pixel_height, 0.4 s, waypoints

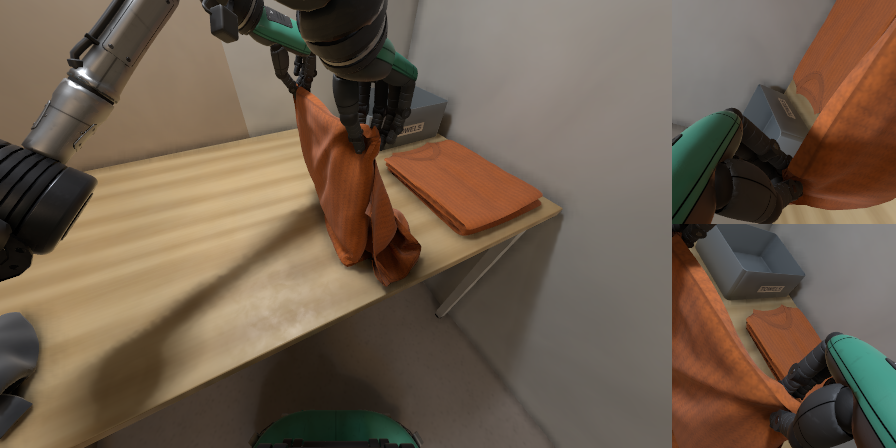R 36 154 305, 6 99 10, 52 -12 85, 1, tips 11 35 124, 21 50 125, 4 53 127, -13 49 122, -27 49 110. L -70 154 503, 1 93 36, -95 12 -27, 0, tips 18 -38 124, 22 -54 127, 5 -45 125, -12 -47 122, -27 -49 109. Base. Head 0 34. Camera 404, 0 74 67, 100 0 0

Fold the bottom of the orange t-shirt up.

R330169213498500501499t510543476i497474486m501484491r501498499l500500500 L281114214494499501500t504459475i496529485m501510493r500499500l500500500 B500500500
